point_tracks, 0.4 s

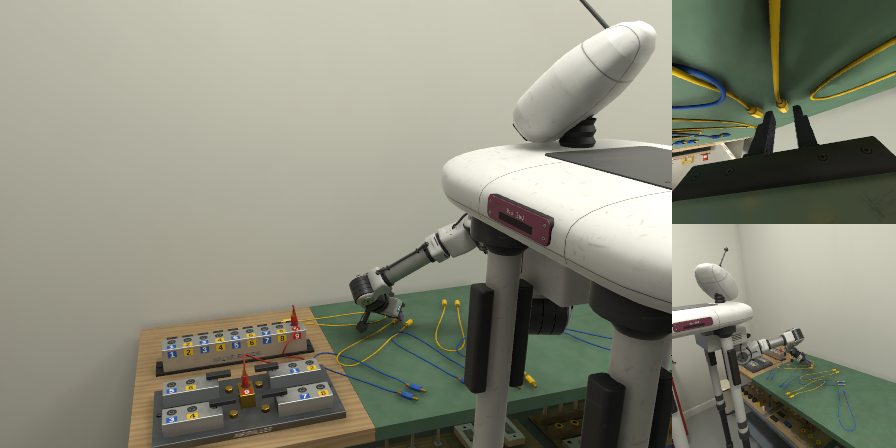R 174 269 1687, 45 42 79, -82 -15 55, 26. Base. Camera 774, -2 -96 -29
0: (378.1, 301.4, 1.592)
1: (401.0, 316.0, 1.674)
2: (387.4, 312.4, 1.699)
base: (0.000, 0.000, 0.000)

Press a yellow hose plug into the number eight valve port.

0: (378.5, 304.3, 1.598)
1: (401.2, 318.7, 1.679)
2: (387.7, 315.0, 1.705)
